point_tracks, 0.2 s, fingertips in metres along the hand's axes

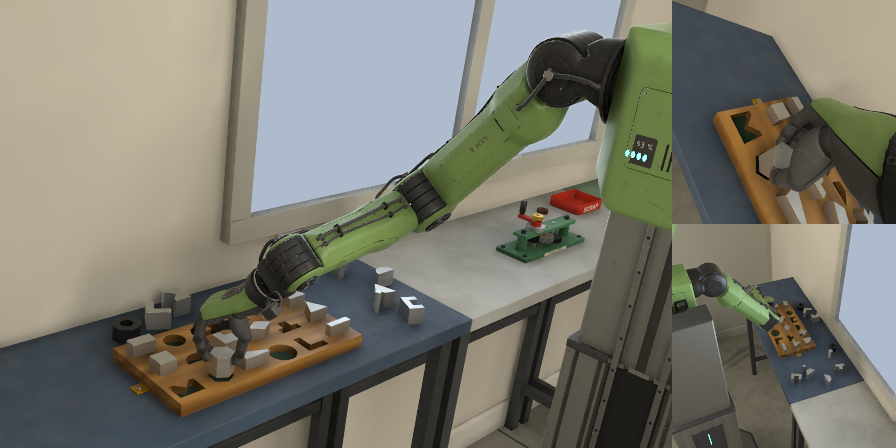R -183 211 1375, -8 87 49, -95 -21 21, 30, tips 14 25 124, 24 70 126, 6 70 125, -10 43 56. Camera 786, 12 -92 -37
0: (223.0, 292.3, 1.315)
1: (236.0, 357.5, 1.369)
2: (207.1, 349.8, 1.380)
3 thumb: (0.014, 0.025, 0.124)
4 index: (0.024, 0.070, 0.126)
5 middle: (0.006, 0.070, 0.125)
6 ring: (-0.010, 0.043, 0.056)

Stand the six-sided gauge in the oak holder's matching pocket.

0: (222.1, 296.2, 1.319)
1: (231.4, 360.2, 1.374)
2: (211.1, 355.0, 1.381)
3 thumb: (0.017, 0.053, 0.115)
4 index: (0.022, 0.054, 0.122)
5 middle: (0.006, 0.057, 0.120)
